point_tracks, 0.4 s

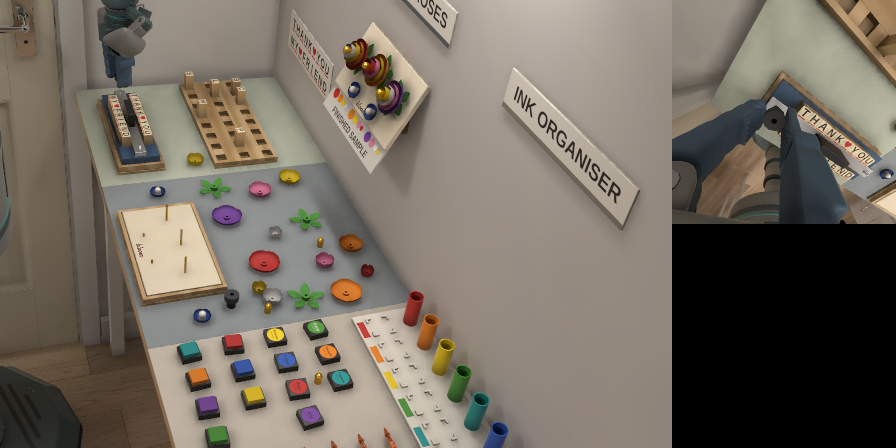R -459 -310 1834, -13 78 62, 67 53 -52, 24. Base. Camera 1886, 13 -77 -62
0: (120.4, 28.1, 1.760)
1: (116.6, 74.8, 1.845)
2: (127.5, 83.7, 1.822)
base: (0.000, 0.000, 0.000)

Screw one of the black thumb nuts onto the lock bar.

0: (120.2, 30.0, 1.762)
1: (119.2, 78.9, 1.841)
2: (124.2, 83.0, 1.831)
